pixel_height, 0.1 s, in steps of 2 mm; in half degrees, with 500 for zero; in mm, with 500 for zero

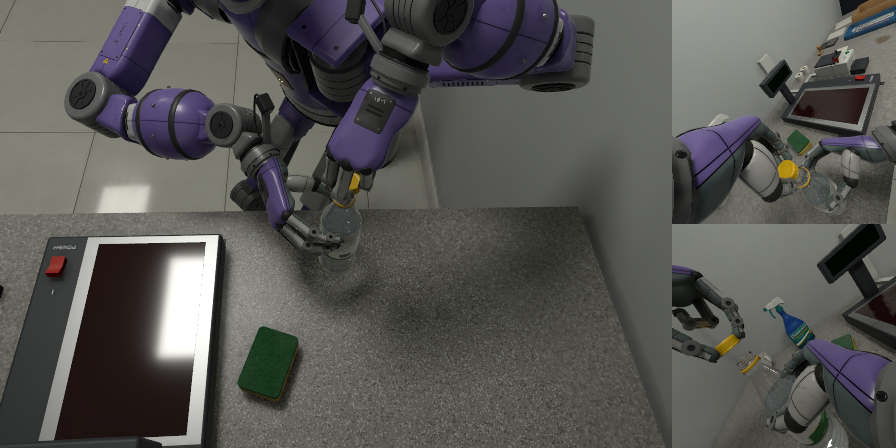R 37 593 346, 94 26 -20, -21 0 -98, 54, tips 16 13 124, 21 81 125, 5 83 125, -12 82 122. L 45 483 342, 1 100 -1, 51 0 86, 23, tips 15 -27 124, 24 -65 125, 6 -65 125, -10 -43 56. Camera 1638, 5 87 49, 100 -6 0

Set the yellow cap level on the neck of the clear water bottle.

R337219521500500500485t500533492i499481497m499489498r499496499 L346180574501500501485t504469488i498516494m500515494r500500500
